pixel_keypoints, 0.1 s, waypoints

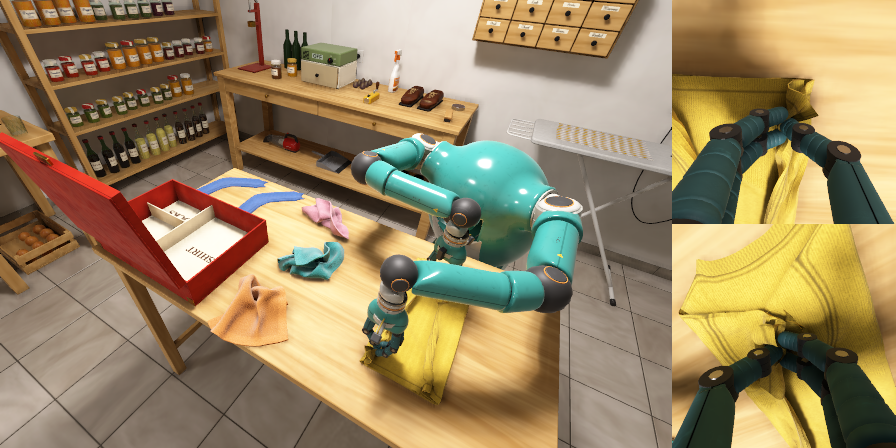R 294 154 900, -5 77 64, 56 55 -62, 0, tips 0 -9 145, 12 3 146, -12 2 147. L 102 286 740, -8 82 57, -86 -34 37, 0, tips 0 5 146, 12 -4 147, -12 -5 145. Base. Camera 714, 5 -78 -63

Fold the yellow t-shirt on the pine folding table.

R614534499599574502607584495t500526484i500481489m500479488 L553632494t500472482i500523487m500519490 B500500500
